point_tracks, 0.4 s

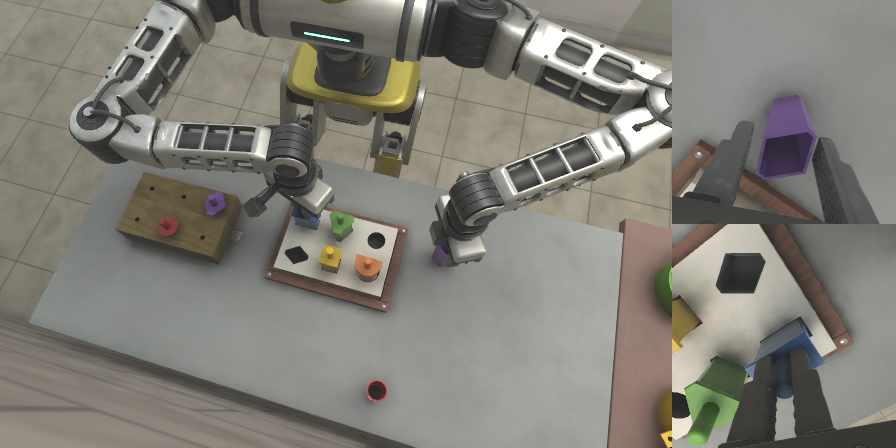R -58 -26 867, 3 38 92, -80 -55 25, 12. L 206 44 859, 4 38 93, 19 91 -38, 44. Base. Camera 895, -3 -37 -93
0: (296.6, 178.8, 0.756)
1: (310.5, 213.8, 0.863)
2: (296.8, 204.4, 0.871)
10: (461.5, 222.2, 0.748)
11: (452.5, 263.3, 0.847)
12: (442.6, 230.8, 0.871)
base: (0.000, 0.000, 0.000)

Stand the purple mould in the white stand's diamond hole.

0: (296.0, 179.0, 0.757)
1: (313.0, 215.8, 0.862)
2: (293.5, 202.4, 0.874)
10: (461.6, 223.0, 0.750)
11: (451.3, 259.5, 0.852)
12: (444.0, 235.6, 0.870)
